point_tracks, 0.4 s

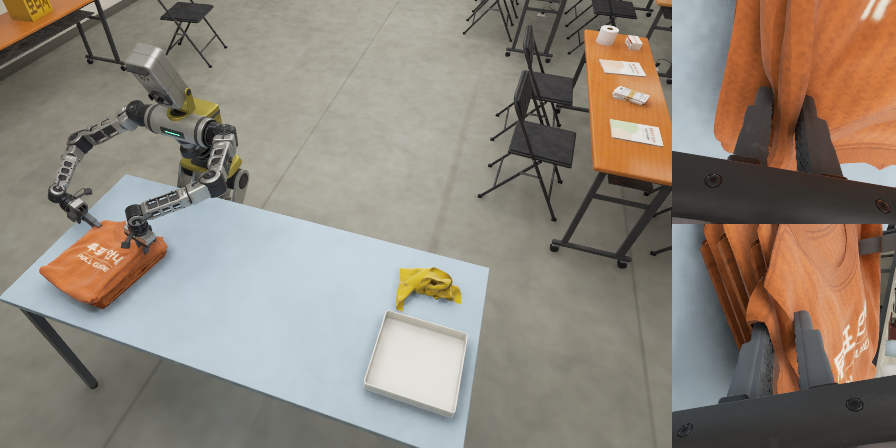R -970 9 1862, 77 63 5, 42 -45 -79, 17. L -746 96 1770, -19 61 77, -86 -49 17, 18. Base. Camera 1430, 1 -69 -72
0: (73.4, 206.4, 1.856)
1: (97.0, 227.1, 1.877)
2: (97.0, 223.2, 1.848)
10: (138.0, 229.1, 1.678)
11: (138.5, 245.3, 1.773)
12: (146.1, 250.1, 1.767)
base: (0.000, 0.000, 0.000)

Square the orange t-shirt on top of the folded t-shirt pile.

0: (73.4, 207.2, 1.858)
1: (96.9, 227.4, 1.876)
2: (97.0, 224.3, 1.853)
10: (137.4, 228.9, 1.680)
11: (139.2, 245.7, 1.774)
12: (144.3, 248.9, 1.770)
